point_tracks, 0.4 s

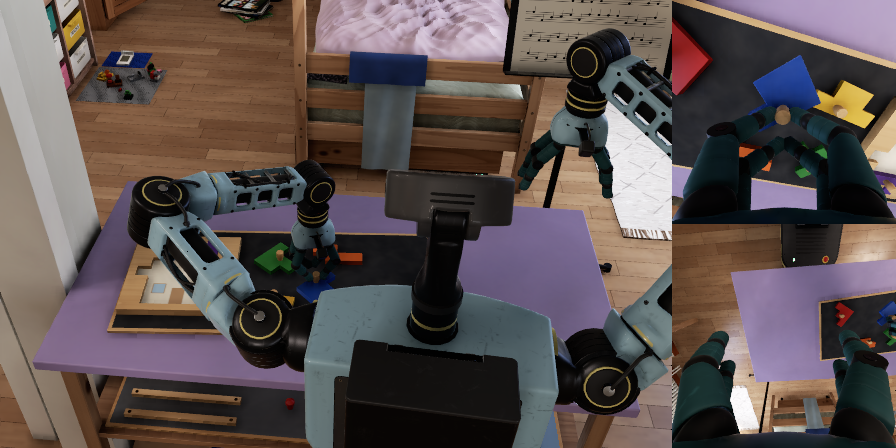R 375 -72 1173, -1 77 63, -99 -10 10, 112, tips 19 -66 131, 19 66 131, -19 66 131, -19 -66 131. L -46 92 1473, -1 76 64, -97 14 -18, 10, tips 18 12 130, 19 -14 131, -19 -5 128, -19 6 129. Base. Camera 1860, 1 -77 -64
0: (581.2, 115.6, 1.096)
1: (605.6, 183.2, 1.166)
2: (523.2, 175.3, 1.180)
3: (0.019, -0.066, 0.131)
4: (0.019, 0.066, 0.131)
5: (-0.019, 0.066, 0.131)
6: (-0.019, -0.066, 0.131)
10: (312.0, 223.3, 1.396)
11: (305.5, 269.0, 1.471)
12: (319.7, 266.8, 1.476)
13: (0.018, 0.012, 0.130)
14: (0.019, -0.014, 0.131)
15: (-0.019, -0.005, 0.128)
16: (-0.019, 0.006, 0.129)
base: (0.000, 0.000, 0.000)

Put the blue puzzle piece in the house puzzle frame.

0: (580.7, 115.5, 1.096)
1: (605.3, 183.1, 1.166)
2: (522.9, 175.3, 1.180)
10: (261.9, 224.8, 1.382)
11: (262.2, 273.1, 1.451)
12: (267.3, 267.1, 1.465)
13: (0.018, -0.002, 0.125)
14: (0.019, 0.006, 0.121)
15: (-0.019, 0.008, 0.121)
16: (-0.019, -0.008, 0.122)
